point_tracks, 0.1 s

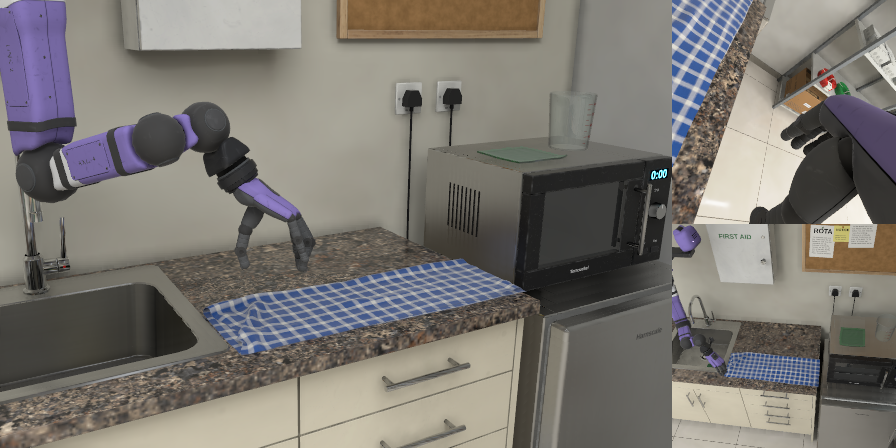R -100 59 1079, -6 99 14, 98 3 18, 74, tips 15 3 122, 21 92 122, 4 92 123, -13 92 120, -28 92 103. Base. Camera 1451, 1 -96 -28
0: (276.0, 185.0, 1.063)
1: (242.8, 259.5, 1.071)
2: (301.6, 260.8, 1.088)
3: (0.015, 0.003, 0.122)
4: (0.021, 0.092, 0.122)
5: (0.004, 0.092, 0.123)
6: (-0.013, 0.092, 0.120)
7: (-0.028, 0.092, 0.103)
base: (0.000, 0.000, 0.000)

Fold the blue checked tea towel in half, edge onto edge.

done
